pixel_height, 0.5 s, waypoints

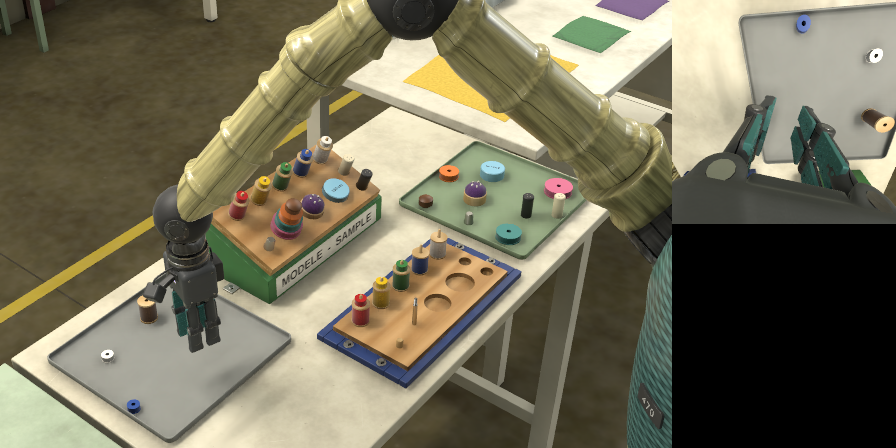R -224 1094 1183, 1 100 1, -52 0 85, 33. Base. Camera 1204, 0 60 80, 100 0 0

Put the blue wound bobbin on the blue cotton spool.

R138369077499463500500 B500500500
